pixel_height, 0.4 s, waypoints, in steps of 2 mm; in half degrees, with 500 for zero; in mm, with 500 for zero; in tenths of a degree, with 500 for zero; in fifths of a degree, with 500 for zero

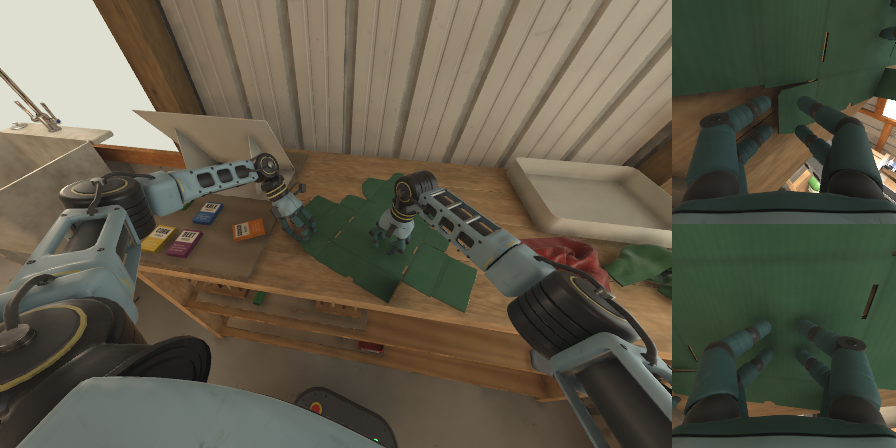R 148 527 398, -11 99 7, 82 13 -56, 25, tips 18 -21 131, 19 20 131, -19 21 131, -19 -21 131. L -94 522 432, 45 84 -30, 69 -55 -48, 26, tips 19 21 131, 19 -21 131, -19 -21 131, -19 21 131. Base. Head 22 48. Camera 1397, 0 74 67, 100 0 0

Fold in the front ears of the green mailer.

R385244430501500501508t500500500i500508503m500504503r500500500 L308234439500500500501i500500500m500500500r500500500 B500500500 E499500
